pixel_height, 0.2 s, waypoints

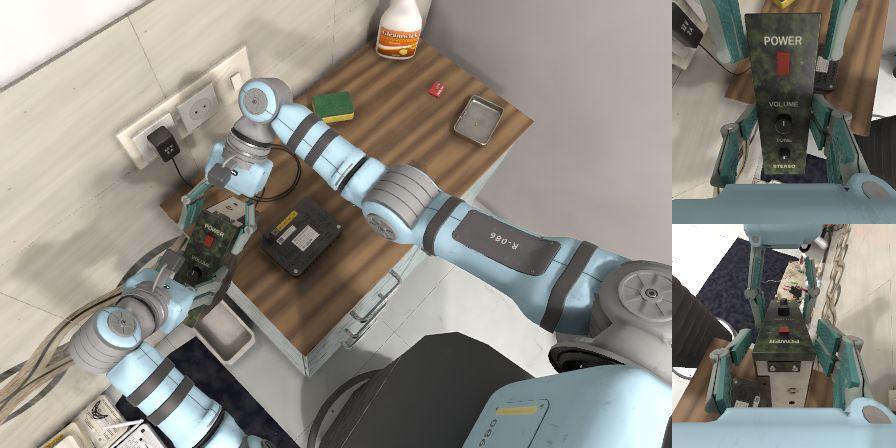R -167 695 281, -40 71 -59, -88 -12 46, 80. L -198 737 230, 21 76 62, 88 12 -45, 65. Camera 952, 4 92 39, 100 -4 0

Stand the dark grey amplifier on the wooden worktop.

R213232257500500500500 L196268218501500500491
